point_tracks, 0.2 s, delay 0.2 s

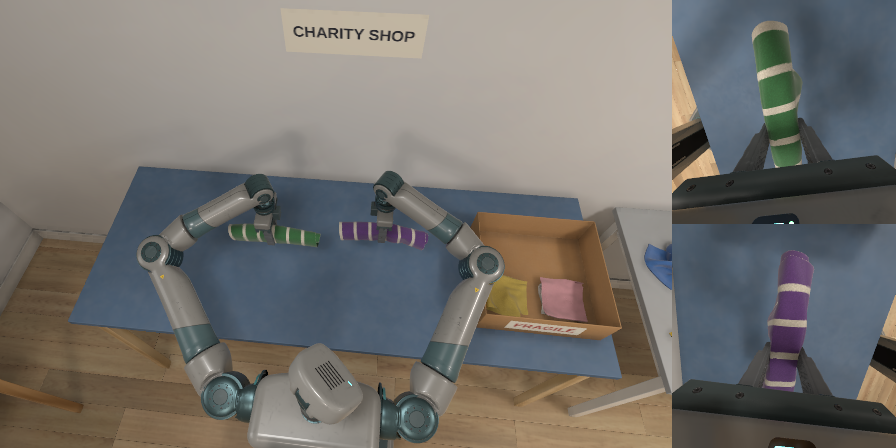R 156 30 1414, 2 53 84, -10 84 -53, 44. L -216 36 1419, 2 53 85, 10 -85 52, 49. Base. Camera 2245, -2 -53 -85
0: (383.8, 212.1, 1.313)
1: (381.4, 223.8, 1.431)
2: (380.5, 239.9, 1.397)
10: (266.1, 214.4, 1.317)
11: (273.4, 225.1, 1.437)
12: (269.8, 242.4, 1.401)
base: (0.000, 0.000, 0.000)

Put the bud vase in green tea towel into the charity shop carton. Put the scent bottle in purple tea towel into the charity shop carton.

0: (379.4, 201.5, 1.287)
1: (377.3, 214.8, 1.405)
2: (376.4, 229.8, 1.373)
10: (262.4, 208.4, 1.283)
11: (270.0, 220.4, 1.402)
12: (266.5, 236.7, 1.369)
